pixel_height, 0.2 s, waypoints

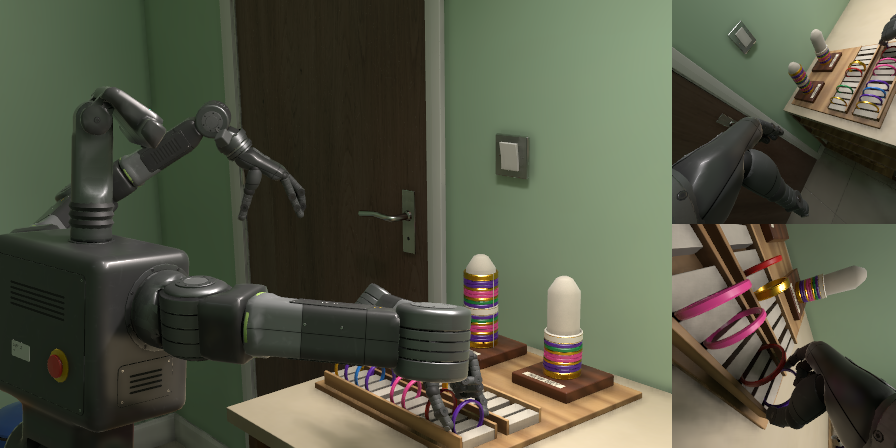R 185 637 1399, 32 84 -44, 81 0 59, 41, tips 14 9 124, 15 86 126, 6 43 69, -10 40 61, -21 40 56. L -145 397 1867, 0 100 0, -99 0 -11, 96, tips 15 12 123, 21 -106 124, 4 -106 125, -13 -107 122, -28 -104 102. Base. Camera 691, -1 22 98, 100 3 0

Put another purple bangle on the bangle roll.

R464407066500500500485t502511500i501488500m500500497r500500497l500500499 L270212294 B500500500
